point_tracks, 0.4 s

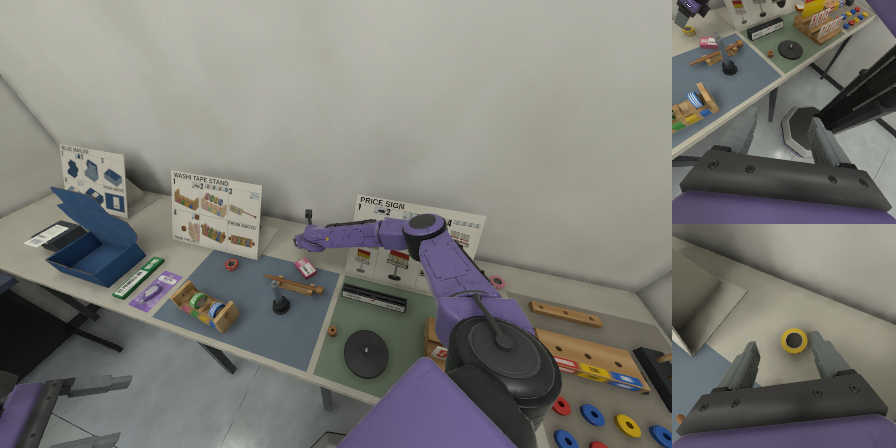R -122 60 922, -28 7 96, 92 -27 29, 72. L -366 309 382, 71 28 64, 38 62 -69, 72. Base. Head -38 42. Camera 1539, 0 -74 -67
0: (309.7, 237.5, 0.807)
1: (293.3, 241.3, 0.909)
2: (315.3, 234.7, 0.935)
10: (-6.6, 430.6, 0.305)
11: (105.4, 444.6, 0.350)
12: (121.2, 379.2, 0.413)
base: (0.000, 0.000, 0.000)
head: (-0.655, 0.735)

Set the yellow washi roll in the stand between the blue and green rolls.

0: (312.1, 239.7, 0.824)
1: (296.5, 242.5, 0.928)
2: (318.2, 236.5, 0.952)
10: (-6.9, 430.8, 0.305)
11: (105.1, 444.8, 0.350)
12: (121.0, 379.3, 0.413)
head: (-0.653, 0.735)
